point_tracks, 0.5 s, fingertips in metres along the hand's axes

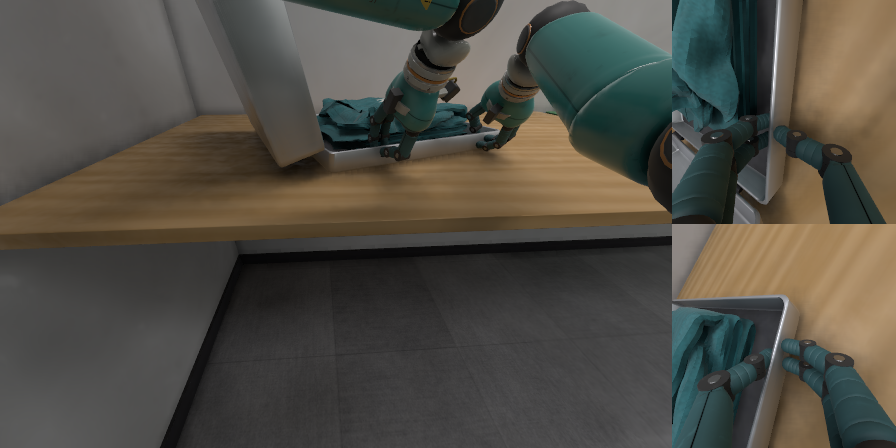R 332 -194 539, 20 23 95, 60 74 -30, 5, tips 0 -17 144, 12 5 145, -12 5 145. L 92 -135 450, -16 40 90, 37 87 -32, 0, tips 0 -3 140, 12 -18 147, -12 -18 148. Base. Head 8 34. Camera 171, 0 -83 -56
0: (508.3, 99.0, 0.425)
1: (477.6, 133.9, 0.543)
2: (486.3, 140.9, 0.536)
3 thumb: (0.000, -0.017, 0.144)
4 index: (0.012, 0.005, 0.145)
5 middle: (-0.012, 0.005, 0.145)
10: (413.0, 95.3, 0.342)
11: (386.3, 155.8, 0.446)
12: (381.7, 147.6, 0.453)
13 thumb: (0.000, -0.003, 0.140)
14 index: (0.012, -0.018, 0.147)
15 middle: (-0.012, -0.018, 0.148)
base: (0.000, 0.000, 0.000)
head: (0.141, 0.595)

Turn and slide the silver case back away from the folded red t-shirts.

0: (509.5, 99.8, 0.440)
1: (476.6, 133.3, 0.558)
2: (483.4, 138.8, 0.554)
3 thumb: (0.000, 0.011, 0.129)
4 index: (0.012, -0.017, 0.133)
5 middle: (-0.012, -0.017, 0.133)
10: (431.6, 95.1, 0.337)
11: (399.0, 157.0, 0.440)
12: (393.8, 148.8, 0.447)
13 thumb: (0.000, -0.018, 0.129)
14 index: (0.012, 0.008, 0.135)
15 middle: (-0.012, 0.010, 0.135)
head: (0.143, 0.595)
